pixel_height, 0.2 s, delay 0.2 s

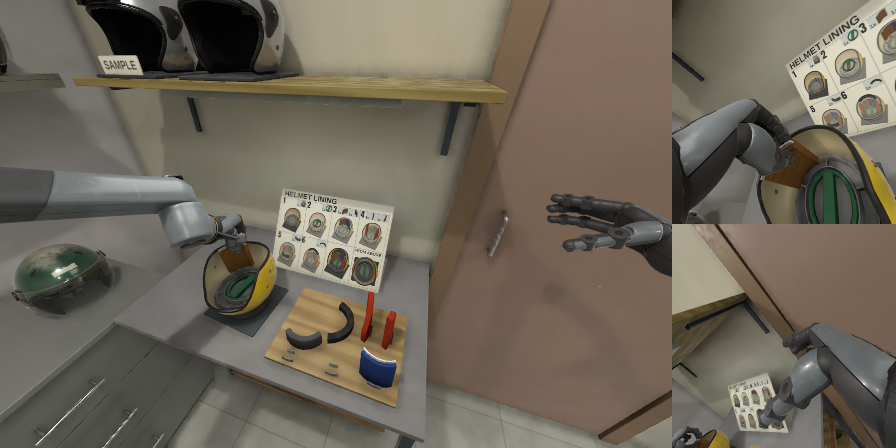R 384 228 347, -87 24 44, 43 -10 90, 96, tips 17 -13 122, 29 106 123, 6 107 125, -18 107 121. L -262 420 529, -1 97 25, 3 25 -97, 7, tips 17 -34 123, 25 -58 124, 6 -57 125, -14 -43 56. Base. Camera 612, 0 55 83, 100 0 0

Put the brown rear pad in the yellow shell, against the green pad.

R565222384 L241243182501510498493t501489497i500504498m500506497r500500500 B500500500
